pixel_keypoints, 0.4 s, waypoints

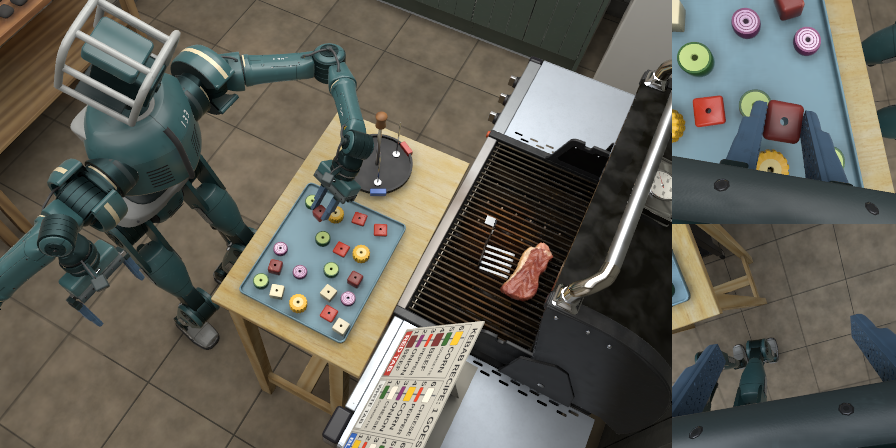R -443 148 1257, 24 61 75, -56 72 -41, 110. L -38 -35 1569, -43 73 54, -65 -66 37, 30. Base. Camera 1453, 0 -49 -87

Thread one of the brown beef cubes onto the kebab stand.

R250557500 L534382486508434484519449487
